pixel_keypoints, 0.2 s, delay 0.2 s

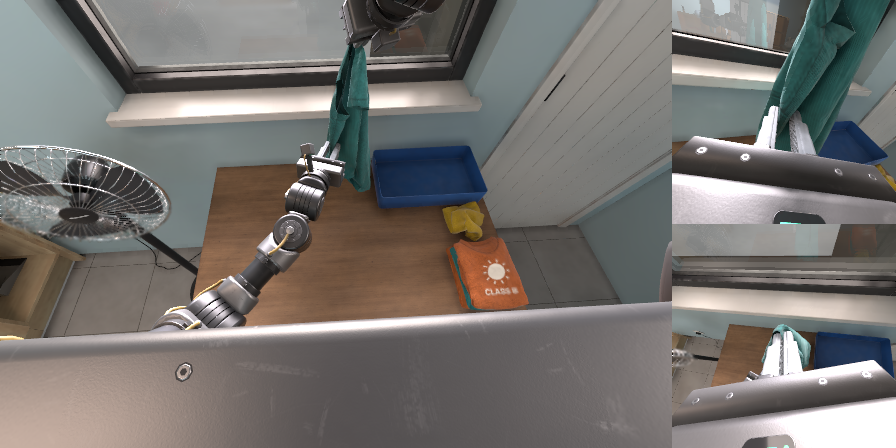R 45 -342 501, -23 -25 94, 93 -34 14, 2. L -10 -204 727, 27 -75 60, 96 24 -14, 18. Base. Camera 855, 0 -48 -88

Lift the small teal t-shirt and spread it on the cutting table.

R549174499519224500528221499 L482428499501387500490383498 B500500500
